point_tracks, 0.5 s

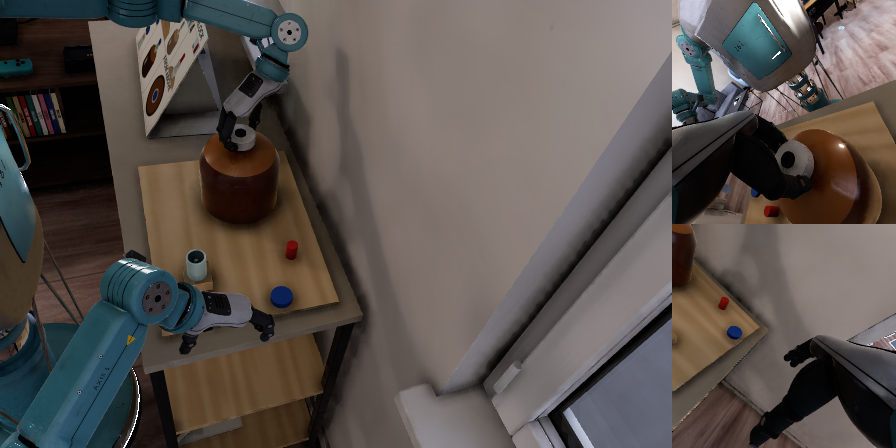R -169 174 861, -14 64 76, 93 -18 32, 96, tips 15 -12 123, 21 106 124, 4 106 125. L -186 -173 1116, -14 65 75, 63 -53 57, 49, tips 22 -13 124, 22 -78 126, 5 -75 125. Camera 955, 14 -64 -76
0: (223.4, 294.4, 0.770)
1: (185.1, 346.7, 0.842)
2: (261.0, 328.3, 0.880)
3: (0.015, -0.012, 0.123)
4: (0.021, 0.106, 0.124)
5: (0.004, 0.106, 0.125)
10: (241.3, 84.6, 1.026)
11: (252.8, 127.6, 1.135)
12: (227.4, 143.0, 1.096)
13: (0.022, -0.013, 0.124)
14: (0.022, -0.078, 0.126)
15: (0.005, -0.075, 0.125)

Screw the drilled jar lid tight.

0: (223.0, 294.3, 0.770)
1: (184.8, 346.6, 0.842)
2: (260.6, 328.2, 0.880)
10: (240.5, 81.5, 1.021)
11: (253.3, 124.1, 1.133)
12: (224.9, 140.5, 1.091)
13: (0.024, -0.009, 0.124)
14: (0.022, -0.081, 0.125)
15: (0.005, -0.079, 0.125)
